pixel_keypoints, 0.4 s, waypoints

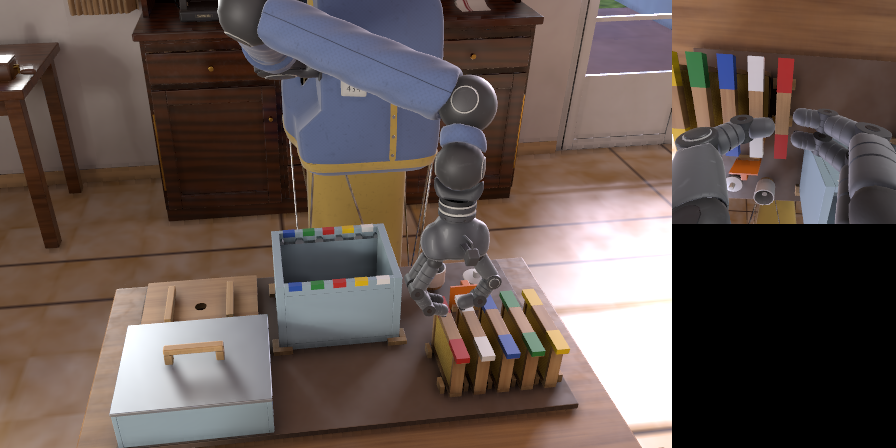R 198 145 1161, 2 89 45, -99 8 -10, 20, tips 0 -23 158, 15 20 160, -15 20 160. Base. Camera 893, -1 -85 -53

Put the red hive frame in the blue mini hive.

R616540505624628504600632504t500500500i500501500m500501500 B500500500
